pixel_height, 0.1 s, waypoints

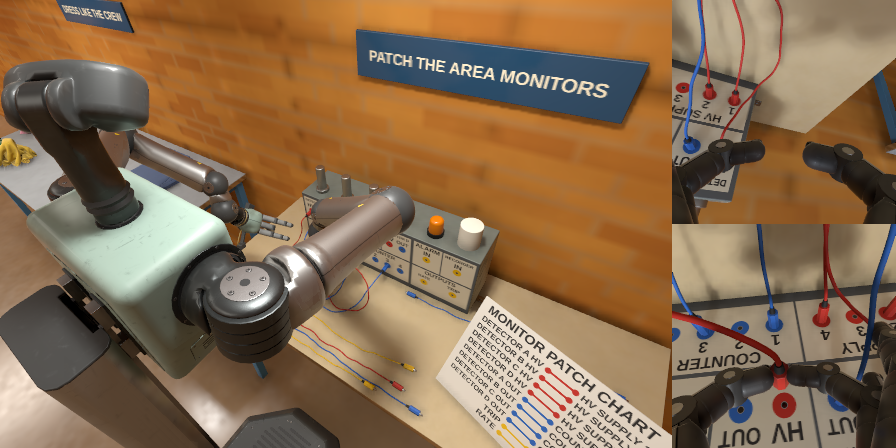R -37 910 868, 29 82 50, -82 -5 57, 8, tips 0 -17 130, 23 75 146, 0 9 131, -23 75 146. L -327 858 935, 24 82 52, -93 5 35, 27, tips 0 23 129, 23 -100 131, 0 -22 130, -23 -103 129. Base. Camera 1071, -6 68 73, 100 9 0

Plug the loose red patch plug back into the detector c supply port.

R349245164503499505492t500512493i500501500m500483490r500502500 L263227212500502499501t500501500i500497497m500500501r500499500 B500500500
